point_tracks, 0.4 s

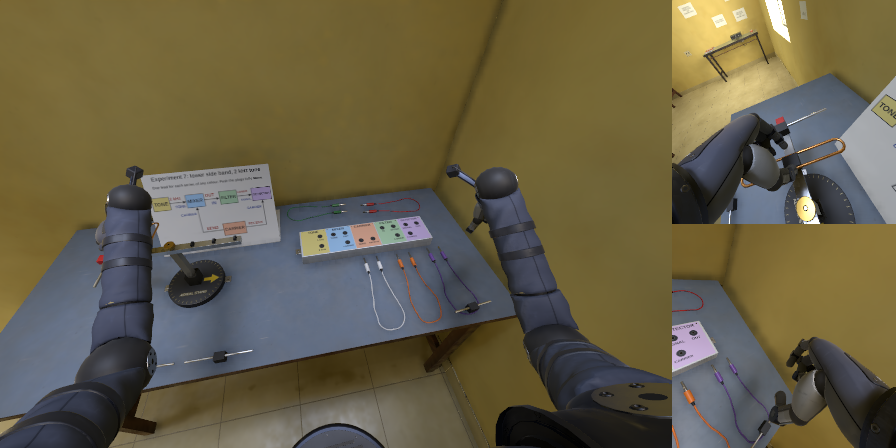R 393 5 689, 0 70 72, 80 -43 42, 25, tips 16 19 107, 16 74 107, 6 44 74, -10 41 66, -22 39 59. L -541 46 672, -7 45 89, 97 -16 16, 15, tips 15 -25 124, 15 -68 125, 7 -43 74, -10 -40 66, -21 -39 59. Base. Head -12 45. Camera 754, 0 -70 -71
0: (496.8, 190.8, 0.603)
1: (471.9, 228.5, 0.680)
2: (480.8, 221.5, 0.699)
3: (0.016, 0.019, 0.107)
4: (0.016, 0.074, 0.107)
5: (0.006, 0.044, 0.074)
6: (-0.010, 0.041, 0.066)
7: (-0.022, 0.039, 0.059)
10: (101.4, 219.5, 0.565)
11: (142.7, 238.7, 0.675)
12: (128.4, 240.9, 0.669)
13: (0.015, -0.025, 0.124)
14: (0.015, -0.068, 0.125)
15: (0.007, -0.043, 0.074)
16: (-0.010, -0.040, 0.066)
17: (-0.021, -0.039, 0.059)
base: (0.000, 0.000, 0.000)
head: (-0.208, 0.793)

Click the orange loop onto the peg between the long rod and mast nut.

0: (496.9, 190.8, 0.603)
1: (471.9, 228.6, 0.679)
2: (481.0, 221.5, 0.698)
3: (0.016, 0.019, 0.106)
4: (0.017, 0.075, 0.107)
5: (0.007, 0.044, 0.074)
7: (-0.021, 0.039, 0.059)
10: (101.7, 220.0, 0.566)
11: (141.0, 239.7, 0.675)
12: (130.2, 241.3, 0.670)
13: (0.015, -0.031, 0.124)
14: (0.016, -0.060, 0.126)
17: (-0.022, -0.040, 0.058)
base: (0.000, 0.000, 0.001)
